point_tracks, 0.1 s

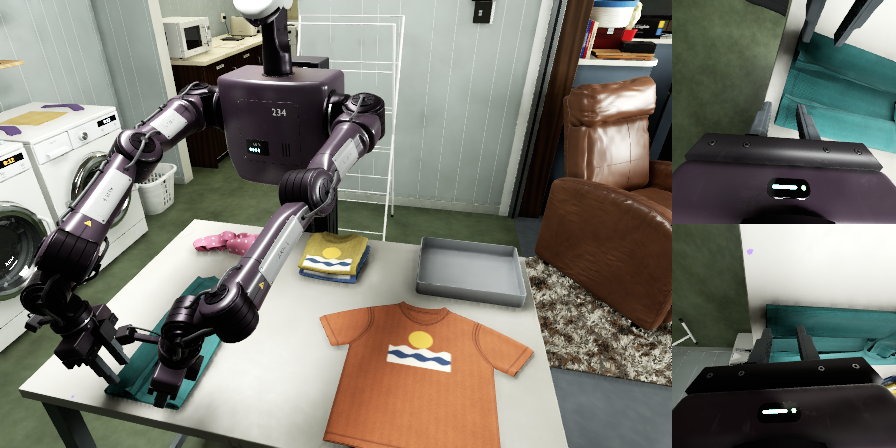R -426 281 841, 30 81 51, 3 -54 84, 35. L -317 309 802, -40 73 55, 3 -59 81, 35. Base. Camera 1513, -1 -86 -51
0: (79.0, 325.1, 0.780)
1: (109.4, 379.4, 0.818)
2: (122.2, 356.2, 0.864)
10: (176.4, 352.7, 0.736)
11: (168.7, 376.6, 0.824)
12: (158.3, 403.4, 0.779)
base: (0.000, 0.000, 0.000)

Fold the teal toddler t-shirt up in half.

0: (73.6, 332.3, 0.779)
1: (105.5, 386.3, 0.816)
2: (120.6, 362.5, 0.861)
10: (173.6, 355.7, 0.736)
11: (169.9, 378.1, 0.828)
12: (157.0, 404.6, 0.784)
